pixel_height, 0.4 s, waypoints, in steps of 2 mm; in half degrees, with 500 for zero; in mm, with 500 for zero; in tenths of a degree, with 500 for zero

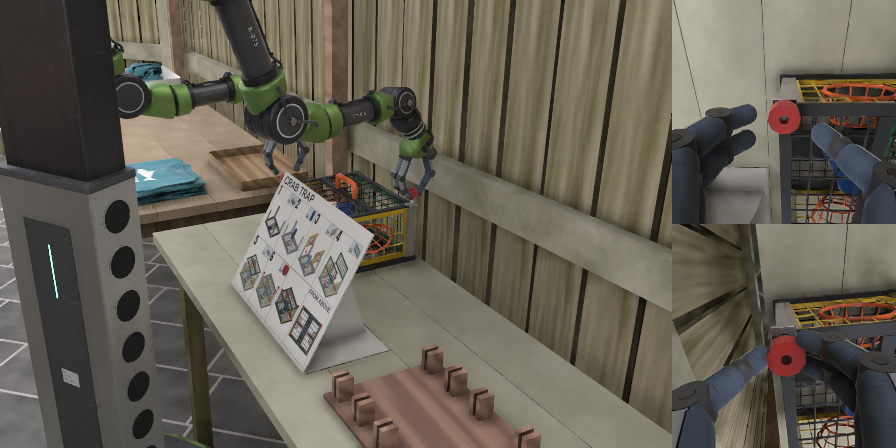R 188 614 1707, -5 100 -2, -88 -5 -47, 21, tips 0 -19 145, 12 18 146, -12 20 146. L -137 602 1862, -2 100 -1, 93 3 36, 44, tips 0 31 145, 12 -30 147, -12 -30 147. Base. Camera 1582, 0 38 92, 100 0 0

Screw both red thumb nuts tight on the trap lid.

R412193479500500500485t500508498i500494498m500492497 L285166490500500500501t500500500i500500500m500500500 B500500500
